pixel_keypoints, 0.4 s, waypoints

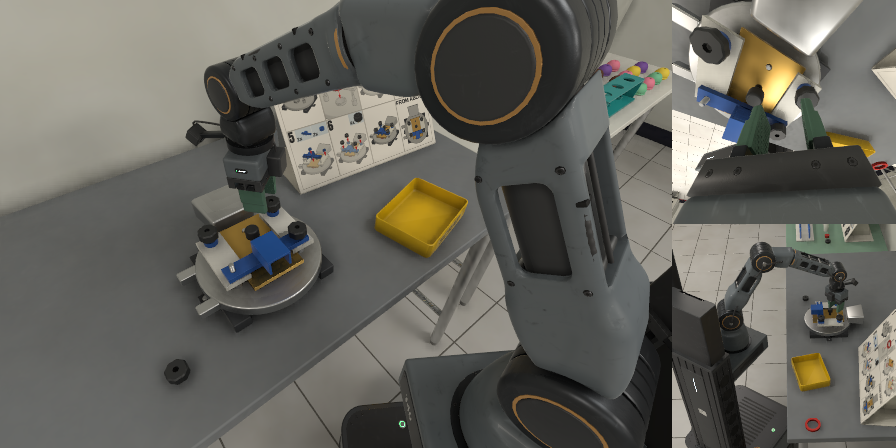R -129 -48 593, -3 70 71, 17 -70 69, 40. Base. Camera 529, 2 -70 -71

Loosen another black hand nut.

R426379587425478582444449569
